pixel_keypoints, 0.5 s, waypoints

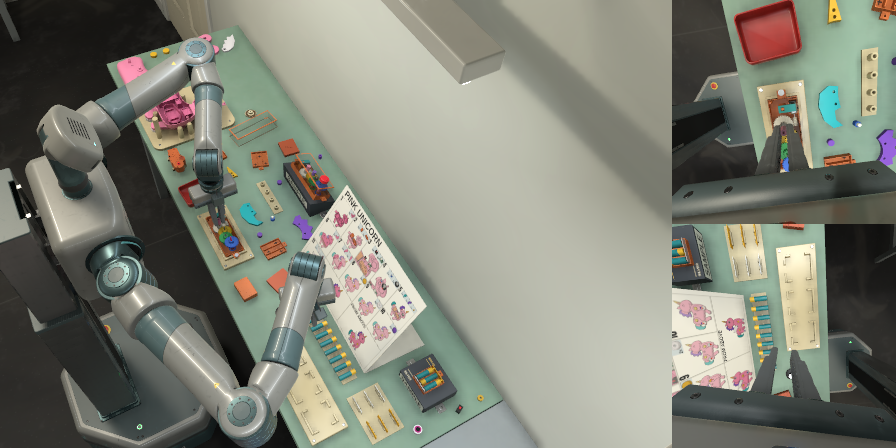R -74 250 1603, -4 58 81, -97 17 -17, 24. L -355 -13 1898, -4 58 81, 88 -37 31, 11. Base. Camera 2421, 4 -58 -81

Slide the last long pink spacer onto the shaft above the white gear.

R470611500 L378460505386494504380497506 B500500500
